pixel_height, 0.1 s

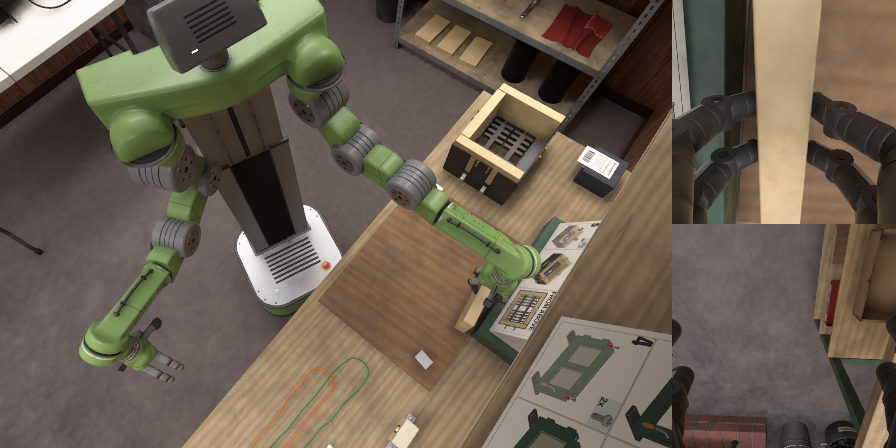R -514 1149 121, 0 100 0, 82 0 -57, 126, tips 18 -74 147, 18 74 147, -18 74 147, -18 -74 147. L 395 1190 306, 0 100 0, -84 0 54, 25, tips 18 20 146, 18 -21 146, -18 -21 146, -18 20 146. Base. Camera 1305, -3 92 40, 100 3 0

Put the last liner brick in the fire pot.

R154355156 L486287125500500500485t500466480i500546471m500547470r500454469 B500500500
